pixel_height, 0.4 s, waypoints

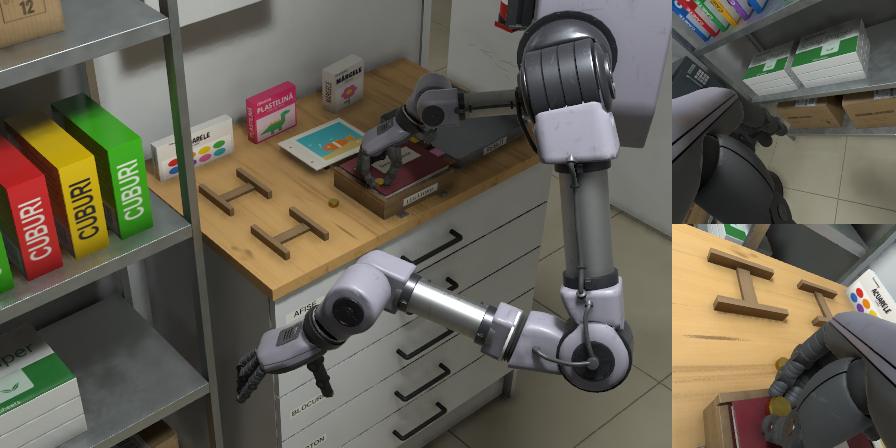R 88 1167 1742, 0 100 1, -100 0 -1, 14, tips 15 31 124, 22 60 125, 5 61 125, -12 42 57, -28 39 51. L -74 1060 1042, 0 100 0, 98 0 -19, 96, tips 15 12 123, 26 -105 124, 5 -106 125, -16 -106 122, -40 -102 103. Base. Camera 1239, 0 59 81, 100 0 0

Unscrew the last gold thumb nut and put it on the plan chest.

R379180070499396499486t500511497i499493498m500496498r500501499l500500500 L287384179500500500500 B500500500
